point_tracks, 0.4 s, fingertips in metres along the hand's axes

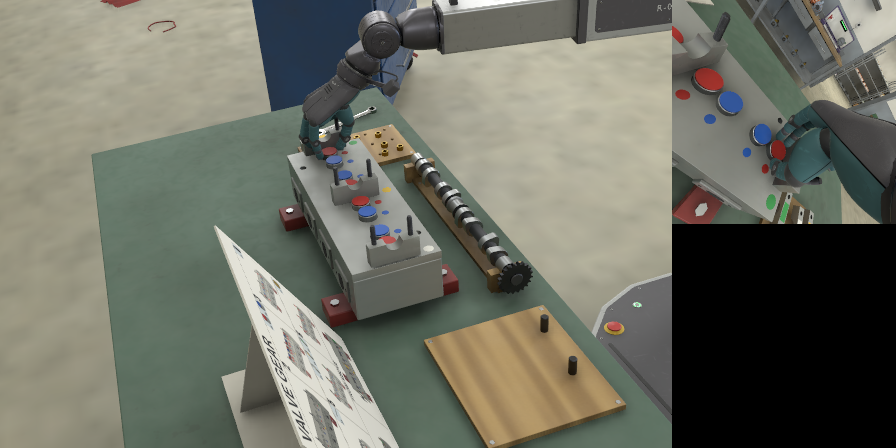R -13 -141 1568, 5 72 69, -93 28 -23, 27, tips 14 26 122, 24 69 123, 6 68 123, -8 28 65, -17 31 56. Base. Camera 850, -12 -83 -55
0: (324.0, 92.7, 1.486)
1: (339.8, 143.1, 1.574)
2: (315.8, 149.8, 1.563)
3 thumb: (0.014, 0.026, 0.122)
4 index: (0.024, 0.069, 0.123)
5 middle: (0.006, 0.068, 0.123)
6 ring: (-0.008, 0.028, 0.065)
7 little: (-0.017, 0.031, 0.056)
base: (0.000, 0.000, 0.000)

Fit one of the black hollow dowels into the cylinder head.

0: (322.3, 81.6, 1.474)
1: (341.9, 132.0, 1.564)
2: (310.5, 140.7, 1.550)
3 thumb: (0.015, 0.019, 0.122)
4 index: (0.024, 0.076, 0.123)
5 middle: (0.006, 0.075, 0.123)
6 ring: (-0.009, 0.030, 0.073)
7 little: (-0.017, 0.032, 0.067)
